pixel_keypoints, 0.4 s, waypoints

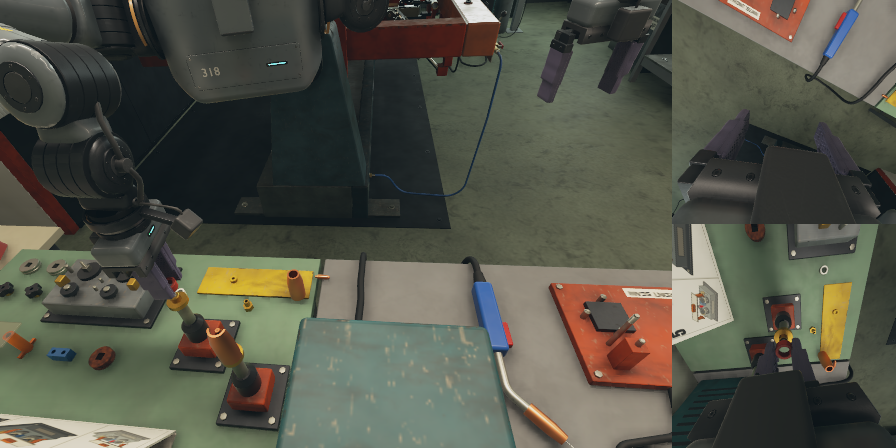R -251 87 508, 6 72 69, 1 -69 72, 23. L 378 -213 536, 6 72 69, -98 16 -8, 94. Base. Camera 1451, -6 -72 -69

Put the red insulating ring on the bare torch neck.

R293502506326603509335573500 L778161500 B500500500
